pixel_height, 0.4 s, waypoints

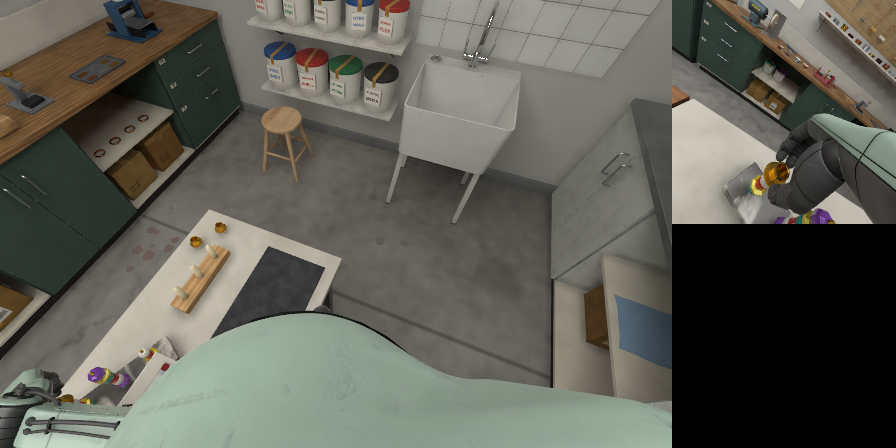R -647 807 45, 0 100 0, -90 0 44, 36, tips 20 28 149, 31 83 150, 8 84 150, -14 48 80. Base. Camera 953, 0 83 56, 100 0 0

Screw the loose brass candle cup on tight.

R056403146499444500501t500500500i500500500m500500500r500500500 B500500500
